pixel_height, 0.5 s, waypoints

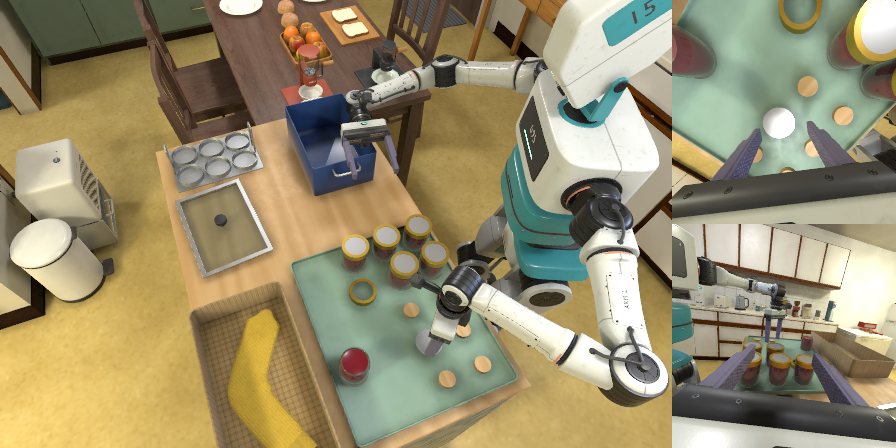R 111 887 798, 18 9 -98, -98 0 -19, 104. L 245 1007 381, 0 100 1, 39 0 92, 84. Base. Camera 1068, 0 82 57, 100 0 0

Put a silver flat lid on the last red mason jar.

R374170181500500500500 L428340027499499500500 B500500500
